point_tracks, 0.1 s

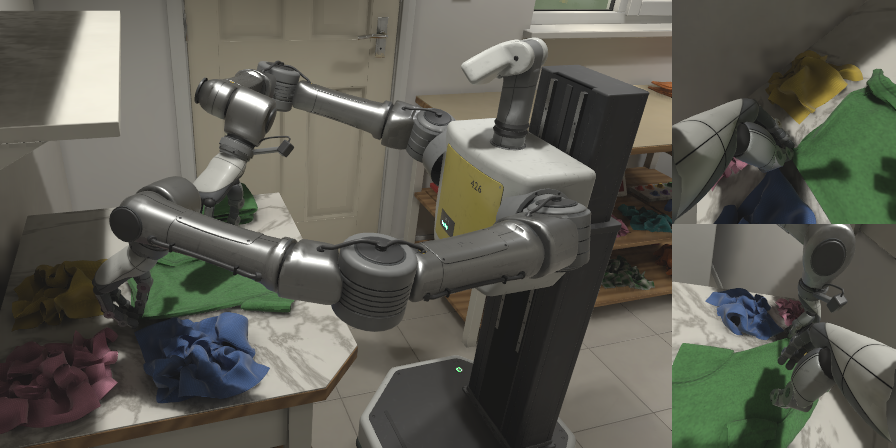R -214 20 1083, -5 87 49, -59 37 -72, 41, tips 14 22 134, 25 79 135, 6 80 135, -11 80 132. L -339 147 993, 9 81 58, 98 -18 9, 0, tips 18 -48 133, 25 -61 136, 6 -55 133, -11 -53 132. Base. Camera 1457, 5 -87 -49
0: (216.3, 175.0, 1.025)
1: (231.0, 227.9, 1.105)
2: (207.0, 240.4, 1.062)
3: (0.014, 0.022, 0.134)
4: (0.025, 0.079, 0.135)
5: (0.006, 0.080, 0.135)
6: (-0.011, 0.080, 0.132)
10: (113.2, 254.7, 0.923)
11: (141.2, 308.7, 0.994)
12: (129.2, 311.0, 0.992)
13: (0.018, -0.048, 0.133)
14: (0.025, -0.061, 0.136)
15: (0.006, -0.055, 0.133)
16: (-0.011, -0.053, 0.132)
base: (0.000, 0.000, 0.000)

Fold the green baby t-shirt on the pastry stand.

0: (236.2, 182.7, 1.008)
1: (248.4, 236.4, 1.088)
2: (226.7, 250.1, 1.040)
4: (0.025, 0.080, 0.135)
10: (112.9, 253.5, 0.926)
11: (141.0, 308.5, 0.994)
12: (129.1, 310.9, 0.992)
13: (0.019, -0.063, 0.127)
14: (0.022, -0.046, 0.130)
15: (0.006, -0.054, 0.133)
